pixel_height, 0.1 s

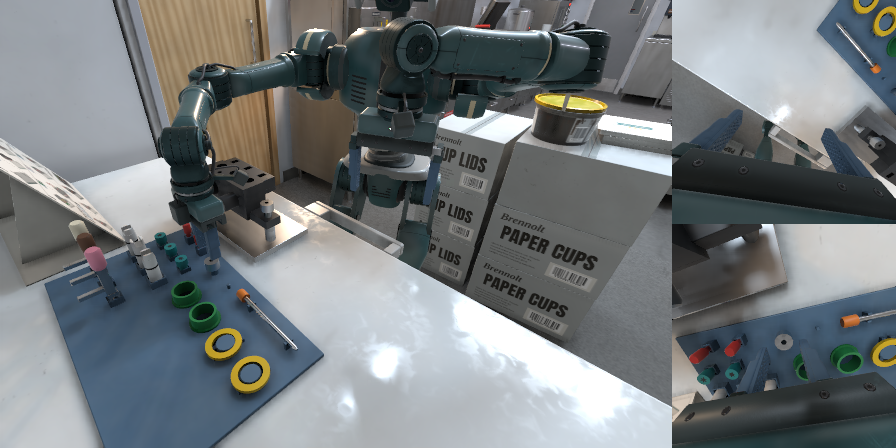R -245 421 532, 0 100 0, 70 0 -72, 42. L 94 264 493, 0 100 0, -94 0 34, 110. Base. Camera 498, 1 56 83, 100 -2 0

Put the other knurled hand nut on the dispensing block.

R209254055500500501500 L389188234
